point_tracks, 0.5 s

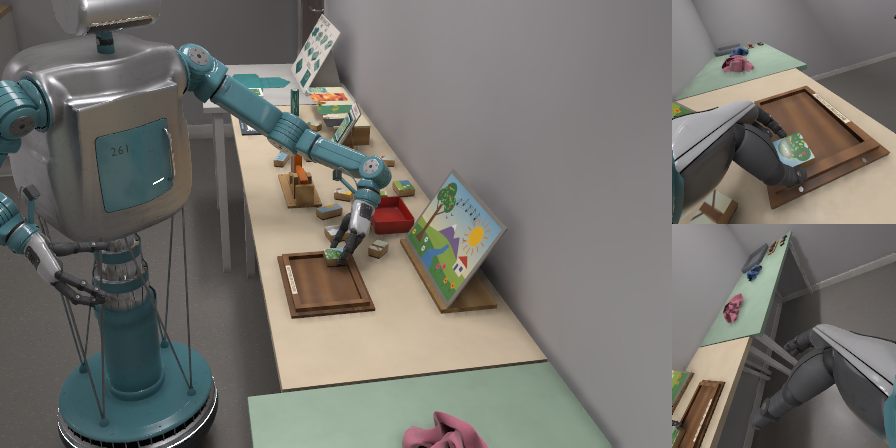R -455 90 1266, 84 17 51, 19 79 -59, 96, tips 15 -12 123, 21 106 124, 4 106 125. L 4 69 1593, -53 79 30, -21 -46 86, 37, tips 16 -11 124, 15 -82 125, 6 -45 63. Base. Camera 842, 3 -88 -47
0: (32.2, 260.5, 1.205)
1: (99.8, 245.3, 1.300)
2: (98.6, 295.0, 1.232)
3: (0.015, -0.012, 0.123)
4: (0.021, 0.106, 0.124)
5: (0.004, 0.106, 0.125)
10: (363.6, 212.0, 1.557)
11: (334.3, 245.7, 1.617)
12: (339.3, 257.4, 1.568)
13: (0.016, -0.011, 0.124)
14: (0.015, -0.082, 0.125)
15: (0.006, -0.045, 0.063)
base: (0.000, 0.000, 0.000)

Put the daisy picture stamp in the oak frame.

0: (32.2, 260.5, 1.205)
1: (99.8, 245.3, 1.300)
2: (98.6, 295.1, 1.232)
10: (365.6, 201.8, 1.549)
11: (336.0, 236.5, 1.608)
12: (341.6, 247.8, 1.559)
13: (0.015, -0.011, 0.124)
15: (0.006, -0.044, 0.073)
